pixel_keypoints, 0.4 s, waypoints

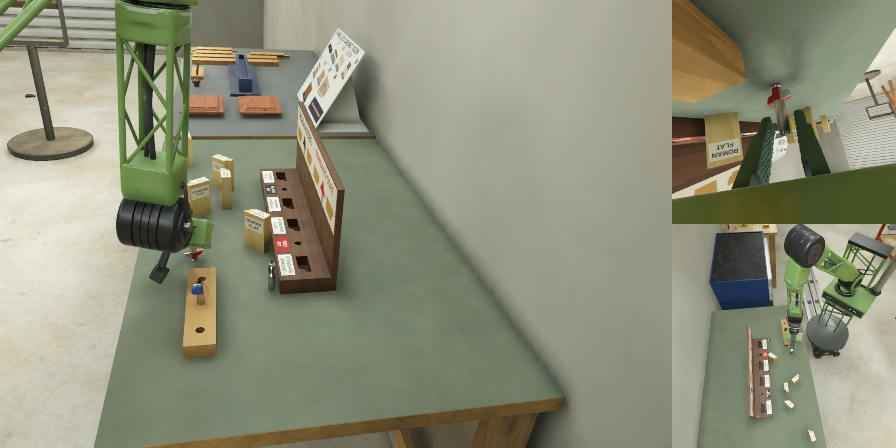R -281 30 1035, -2 14 99, -100 -8 -1, 27. Camera 601, 7 -87 -49

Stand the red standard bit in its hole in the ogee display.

R342517506363529505354528505
